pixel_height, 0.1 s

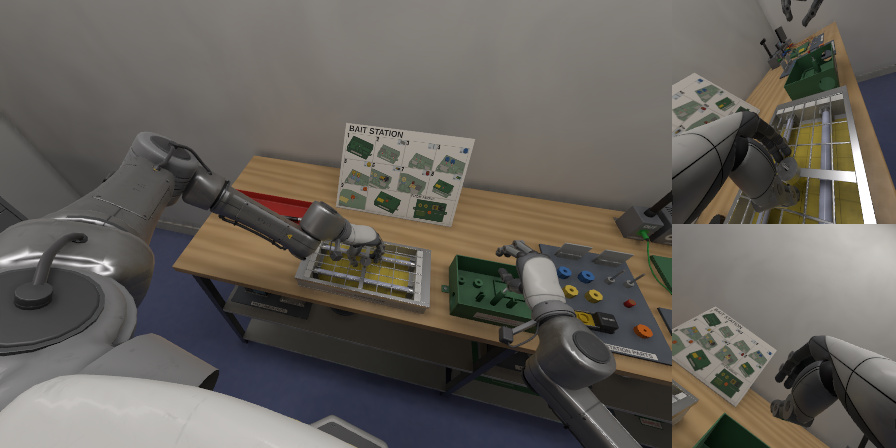R 387 547 356, 7 71 70, 7 -71 71, 25, tips 15 30 134, 26 71 136, 7 71 136, -11 44 71. L 89 694 463, 9 99 -4, -94 8 -34, 43, tips 13 -17 134, 26 -77 136, 7 -74 134, -11 -45 64. Base. Head 24 49. Camera 760, 0 75 66, 100 0 0

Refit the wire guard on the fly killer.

R503262213500500500499t500500499m500500500r500500499 L365259066500500500511t500500500i500495500m499483500r500502507 B500500500
